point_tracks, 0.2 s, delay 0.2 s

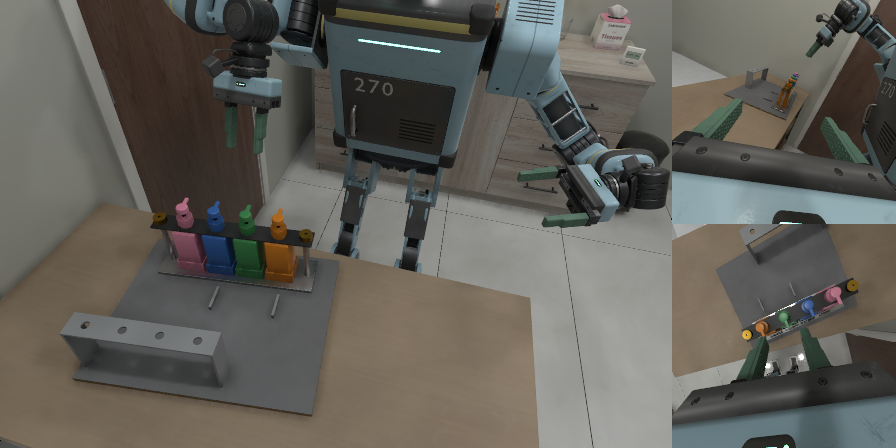R -169 -148 797, -13 92 38, -94 -24 25, 45. L 376 -49 808, -100 9 -3, -9 -74 67, 110. Base. Camera 1560, 3 -73 -69
0: (247.4, 74.8, 0.752)
1: (259.4, 146.2, 0.789)
2: (228.2, 139.5, 0.805)
10: (598.6, 190.8, 0.811)
11: (522.7, 173.6, 0.851)
12: (550.6, 222.4, 0.764)
base: (0.000, 0.000, 0.000)

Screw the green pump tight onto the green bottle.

done
